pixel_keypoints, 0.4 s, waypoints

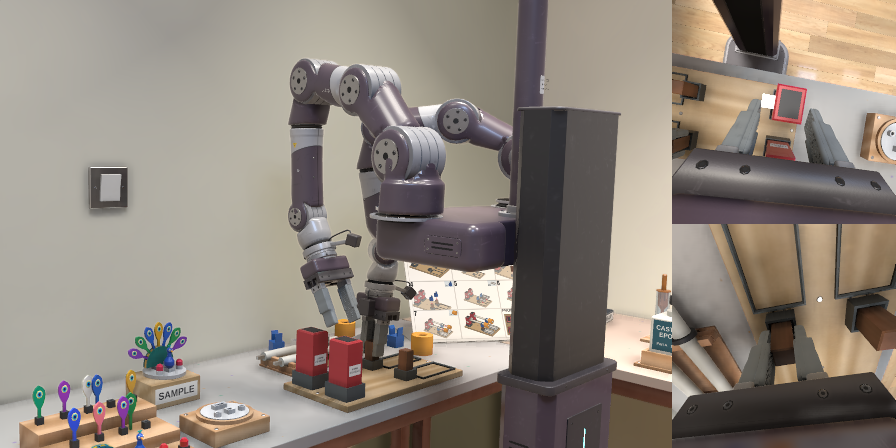R 82 281 1710, -12 99 3, 70 10 -71, 26. L 12 187 1521, 32 91 -25, -71 6 -70, 53. Base. Camera 509, 2 -99 -10

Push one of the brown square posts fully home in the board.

R541607500526682503545690498 L485555501491642501517634501 B500500500
